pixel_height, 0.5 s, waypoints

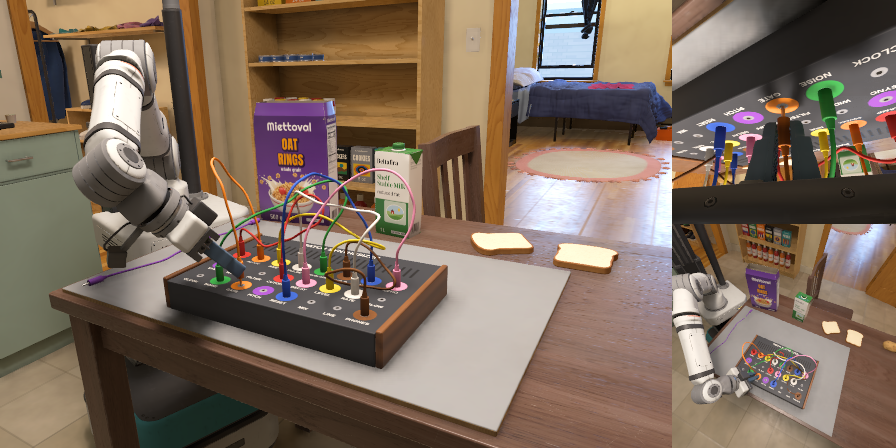R -165 298 746, 58 74 35, -52 -1 86, 10. Base. Camera 392, -1 30 95, 100 3 0

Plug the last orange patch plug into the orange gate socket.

R233273080500500500490 B500500500
